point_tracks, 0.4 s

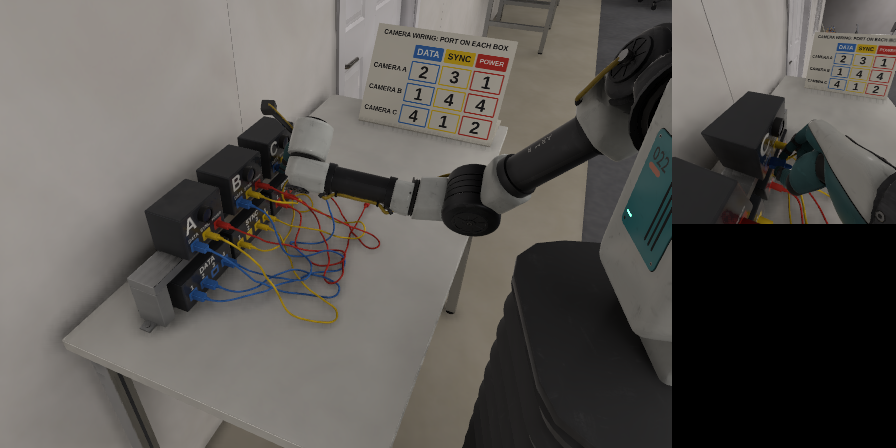R -115 -129 1115, -52 49 70, 41 -57 71, 0, tips 14 37 123, 16 60 125, 7 45 62, -10 43 56, -22 42 51. Base. Camera 722, 1 -79 -62
0: (309.7, 132.6, 1.031)
1: (281.6, 167.8, 1.108)
2: (285.9, 163.3, 1.122)
3: (0.014, 0.037, 0.123)
4: (0.016, 0.060, 0.125)
5: (0.007, 0.045, 0.062)
6: (-0.010, 0.043, 0.056)
7: (-0.022, 0.042, 0.051)
base: (0.000, 0.000, 0.000)

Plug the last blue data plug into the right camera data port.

0: (306.0, 132.6, 1.033)
1: (277.9, 167.6, 1.109)
2: (282.2, 163.2, 1.123)
3: (0.022, 0.073, 0.104)
4: (0.024, 0.023, 0.104)
6: (-0.010, 0.043, 0.057)
base: (0.000, 0.000, 0.001)
